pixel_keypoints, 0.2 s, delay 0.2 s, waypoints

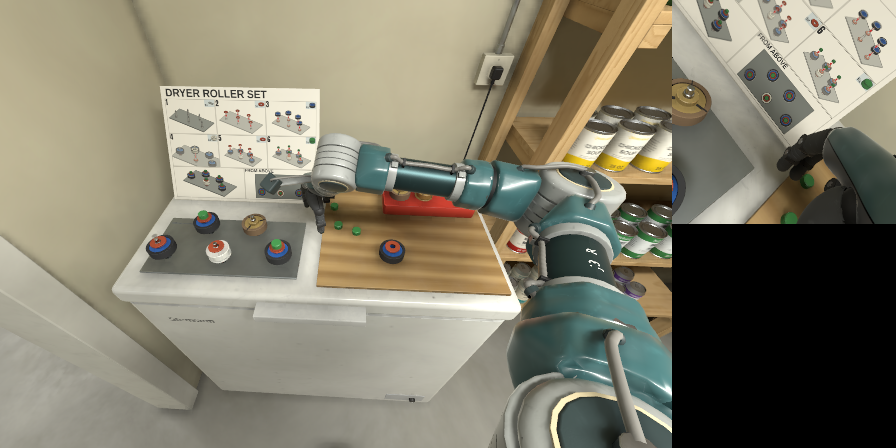R -46 -23 636, 0 69 72, -32 -68 66, 71, tips 15 4 125, 24 90 126, 7 90 126, -10 40 66, -22 39 60. Base. Head -26 46. Camera 553, 0 -69 -72

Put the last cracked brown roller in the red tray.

R428409524440494526434457517t500500500i500500500m500500500r500499500l500500500 B500500500 E502499
